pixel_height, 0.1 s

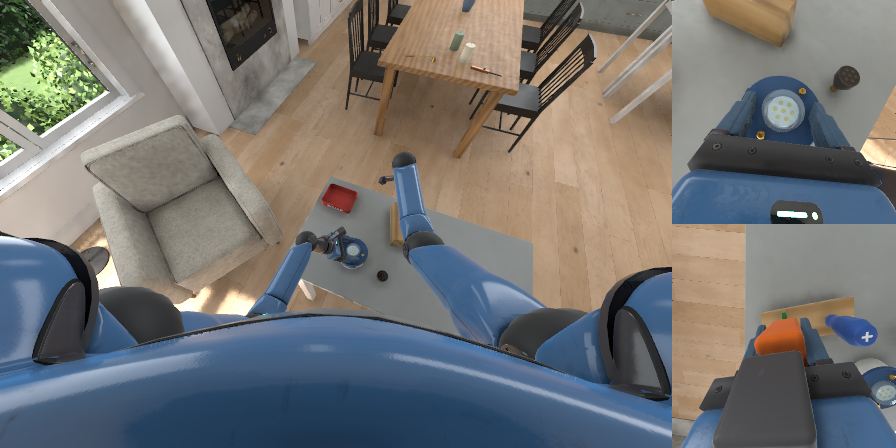R 300 767 517, 34 94 -3, -11 1 -99, 46. L 67 847 334, 75 65 13, 18 0 -98, 76. Base. Camera 932, 0 88 47, 100 0 0

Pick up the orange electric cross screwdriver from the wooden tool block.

R410195196500500500490 L348247113501500498518
